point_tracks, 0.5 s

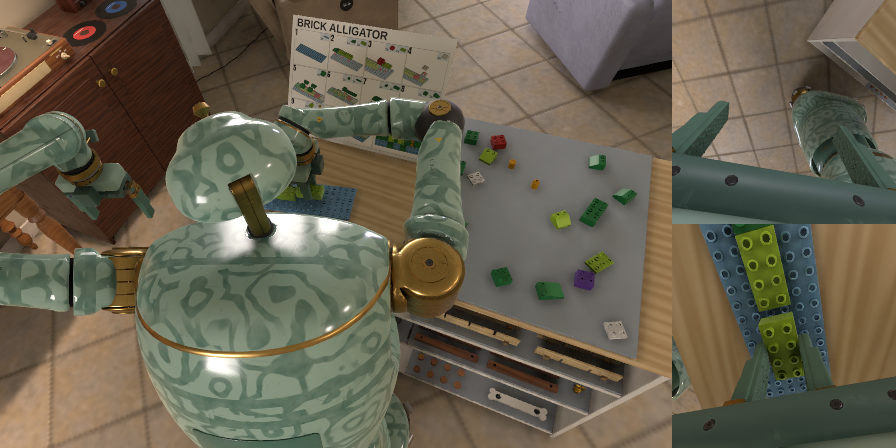R -64 -86 1057, 10 55 83, 24 -82 52, 30. L -437 -25 879, 11 56 82, 99 -2 -11, 110. Base. Camera 857, -11 -56 -82
0: (300.4, 154.4, 0.958)
1: (305.9, 196.1, 1.044)
2: (311.4, 180.1, 1.070)
10: (85.6, 172.0, 0.780)
11: (150.0, 210.1, 0.871)
12: (90.1, 211.6, 0.886)
base: (0.000, 0.000, 0.000)

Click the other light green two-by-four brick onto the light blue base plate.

0: (300.2, 156.5, 0.967)
1: (307.1, 193.0, 1.060)
2: (309.3, 186.7, 1.071)
10: (85.6, 172.0, 0.780)
11: (150.1, 210.1, 0.871)
12: (90.1, 211.6, 0.886)
base: (0.000, 0.000, 0.001)
